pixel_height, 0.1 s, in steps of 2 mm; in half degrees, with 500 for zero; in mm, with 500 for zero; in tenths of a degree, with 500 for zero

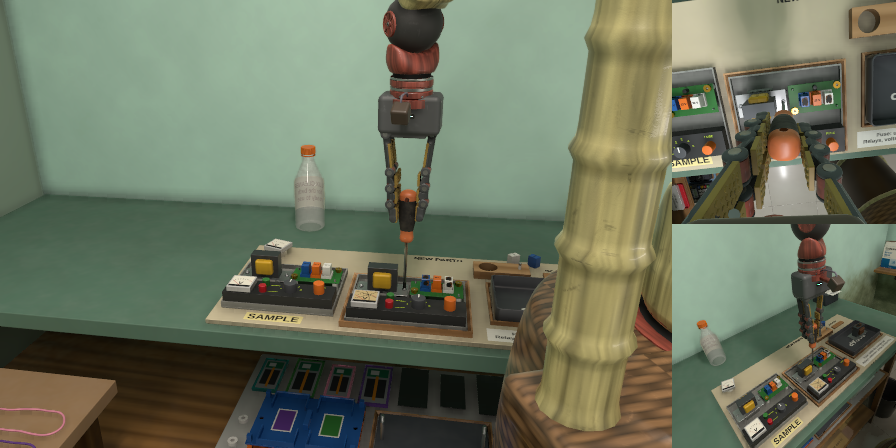R 111 322 873, 1 100 0, 97 -1 -25, 26. Base. Camera 1375, 0 37 93, 100 1 0

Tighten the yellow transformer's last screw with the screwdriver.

R406208525500558500491 B500500500
